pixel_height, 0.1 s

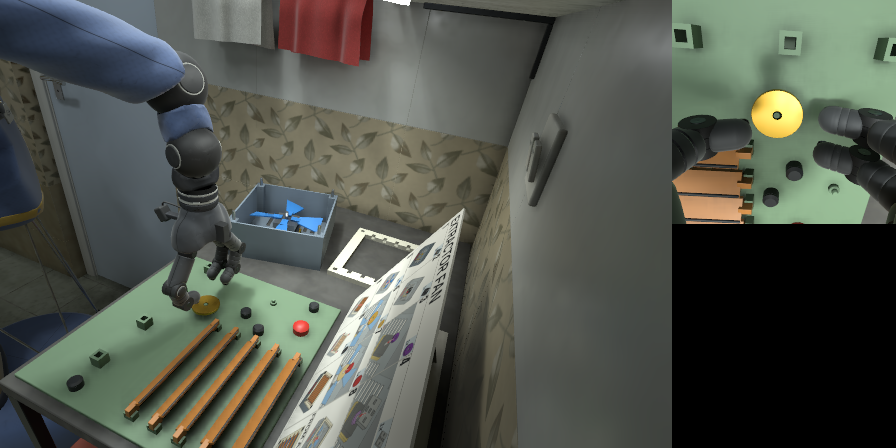R -185 468 527, 1 100 -1, 37 0 93, 48, tips 0 -36 159, 15 35 161, -15 34 160. Base. Camera 521, 6 50 86, 99 -11 0

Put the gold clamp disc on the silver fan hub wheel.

R204292049499500501499t500500500i500500500m500500500 B500500500
